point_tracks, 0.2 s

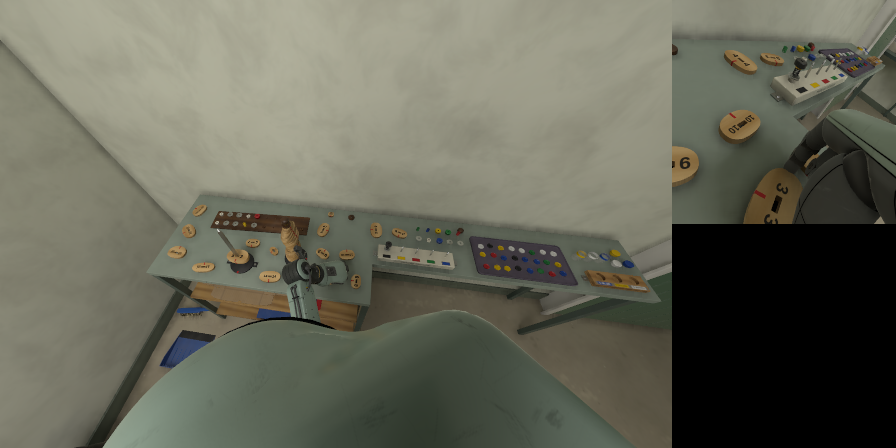R -13 209 907, -4 45 89, 97 -20 14, 58, tips 19 1 148, 20 104 150, 8 53 77, -13 50 69. Base. Head -40 54. Camera 886, 0 -59 -81
0: (332.7, 266.2, 0.800)
1: (322.5, 276.8, 0.901)
2: (341.2, 272.4, 0.912)
3: (0.019, 0.001, 0.148)
4: (0.020, 0.104, 0.150)
5: (0.008, 0.053, 0.077)
6: (-0.013, 0.050, 0.069)
base: (0.000, 0.000, 0.000)
head: (-0.691, 0.936)

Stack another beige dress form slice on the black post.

0: (329.5, 265.4, 0.787)
1: (321.1, 276.3, 0.888)
2: (336.3, 271.9, 0.899)
3: (0.019, 0.011, 0.149)
4: (0.020, 0.096, 0.150)
5: (0.008, 0.053, 0.078)
